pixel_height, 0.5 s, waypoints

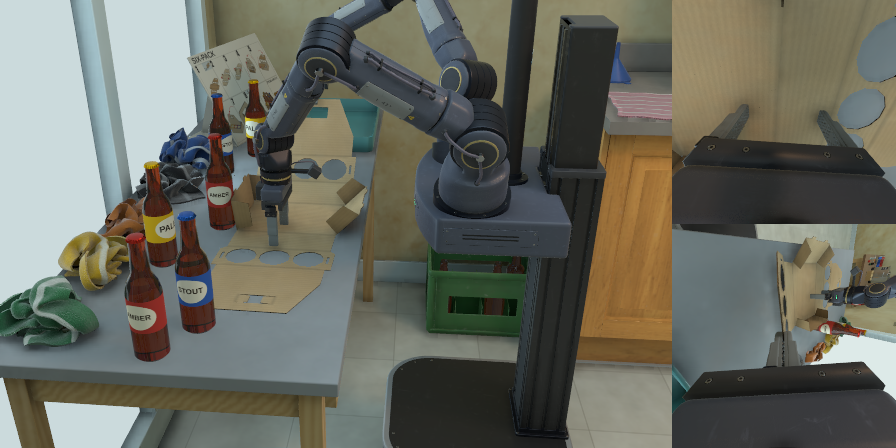R -66 526 1886, -11 68 -72, -10 -73 -67, 1. L -140 705 1453, 0 100 0, -14 0 -99, 100. Base. Camera 719, -1 43 90, 100 1 0

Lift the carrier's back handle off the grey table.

R309086248499500500499 L278232006500500501500 B500500501
